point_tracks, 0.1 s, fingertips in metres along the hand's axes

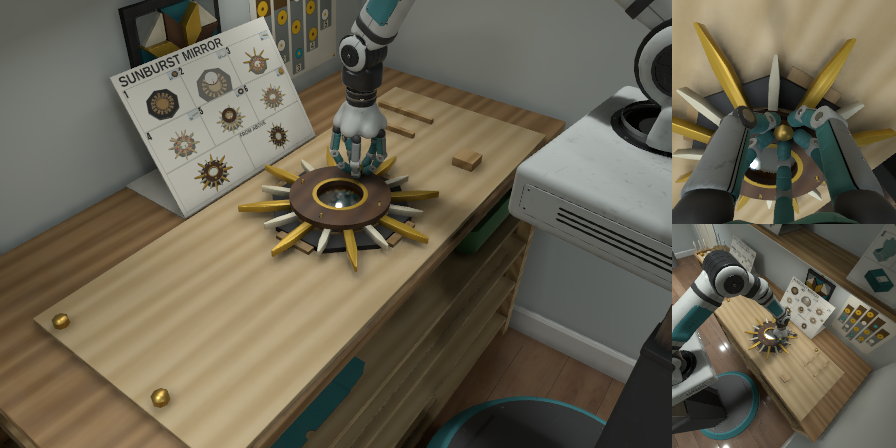R 47 -122 1246, -1 78 62, 44 56 -70, 25, tips 0 -20 146, 20 -7 146, 12 16 147, -13 17 146, -20 -6 146. Base. Camera 743, 1 -78 -62
0: (359.5, 113.3, 1.171)
1: (352.4, 159.6, 1.261)
2: (362.4, 170.2, 1.230)
3 thumb: (0.000, -0.020, 0.146)
4 index: (0.020, -0.007, 0.146)
5 middle: (0.012, 0.016, 0.147)
6 ring: (-0.013, 0.017, 0.146)
7 little: (-0.020, -0.006, 0.146)
base: (0.000, 0.000, 0.000)

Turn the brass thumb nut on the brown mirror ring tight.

0: (359.3, 113.2, 1.171)
1: (355.1, 159.7, 1.261)
2: (359.5, 169.9, 1.231)
3 thumb: (0.000, -0.018, 0.146)
4 index: (0.016, -0.005, 0.146)
5 middle: (0.011, 0.014, 0.147)
6 ring: (-0.009, 0.014, 0.146)
7 little: (-0.015, -0.005, 0.146)
